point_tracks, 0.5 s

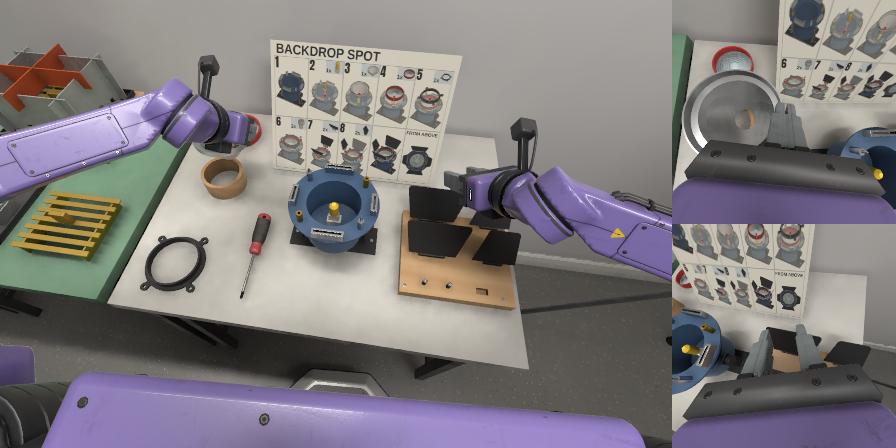R 229 -86 579, -18 -30 94, 97 -19 12, 34. L -178 -187 642, 21 -16 96, 95 27 -16, 2. Base. Head 4 59. Camera 1415, 0 -52 -86
0: (504.6, 189.8, 0.467)
1: (446.2, 178.9, 0.576)
2: (473.6, 173.7, 0.582)
10: (213.0, 122.4, 0.527)
11: (252.2, 132.1, 0.641)
12: (242.4, 129.7, 0.644)
base: (0.000, 0.000, 0.000)
head: (0.078, 1.029)

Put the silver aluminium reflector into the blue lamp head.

0: (504.7, 189.8, 0.467)
1: (446.3, 178.8, 0.576)
2: (473.6, 173.7, 0.582)
10: (243.8, 108.6, 0.436)
11: (296.1, 130.3, 0.541)
12: (287.7, 125.1, 0.547)
